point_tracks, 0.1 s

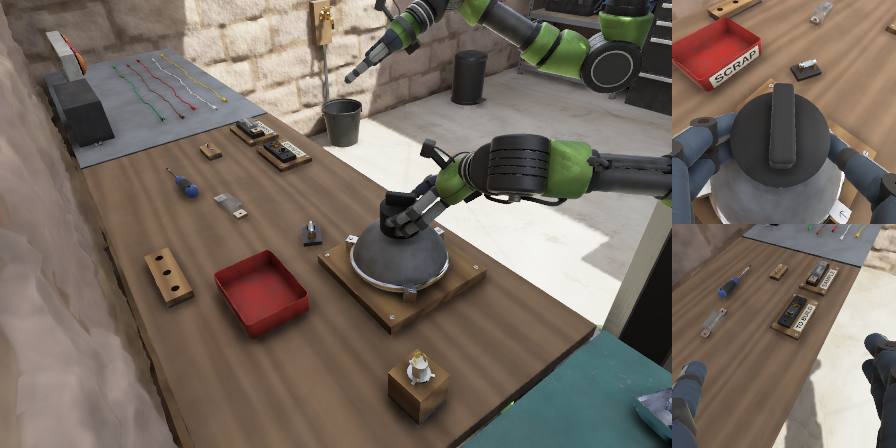R 60 -353 987, -66 38 65, 39 -57 72, 126, tips 0 -75 146, 12 74 147, -12 74 147. L 120 -23 776, -65 42 63, 35 -57 74, 64, tips 0 38 145, 12 -43 147, -12 -43 147. Camera 589, -7 -80 -59
0: (402.5, 30.0, 0.909)
1: (350.1, 76.2, 0.934)
2: (372.5, 55.9, 1.039)
3: (0.000, -0.075, 0.146)
4: (0.012, 0.074, 0.147)
5: (-0.012, 0.074, 0.147)
10: (459.6, 176.7, 0.700)
11: (408.6, 197.3, 0.807)
12: (397.3, 223.7, 0.744)
13: (0.000, 0.038, 0.145)
14: (0.012, -0.043, 0.147)
15: (-0.012, -0.043, 0.147)

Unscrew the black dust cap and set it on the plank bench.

0: (402.5, 30.0, 0.908)
1: (350.1, 76.3, 0.933)
2: (372.5, 55.9, 1.039)
10: (460.5, 170.9, 0.714)
11: (403.8, 199.0, 0.803)
12: (403.2, 221.6, 0.748)
13: (0.000, 0.003, 0.133)
14: (0.012, -0.013, 0.141)
15: (-0.012, -0.013, 0.141)
